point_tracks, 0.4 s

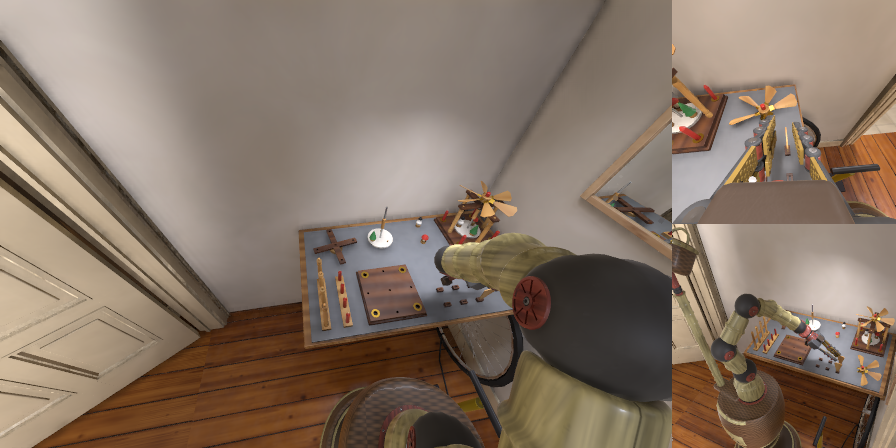R 523 191 741, 78 33 52, 11 75 -65, 26. Base. Camera 825, 0 -69 -72
0: (476.6, 272.7, 0.678)
1: (489.1, 274.3, 0.756)
2: (497.1, 287.2, 0.726)
base: (0.000, 0.000, 0.000)

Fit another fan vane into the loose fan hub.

0: (467.2, 281.9, 0.708)
1: (481.0, 281.2, 0.785)
2: (489.0, 293.8, 0.754)
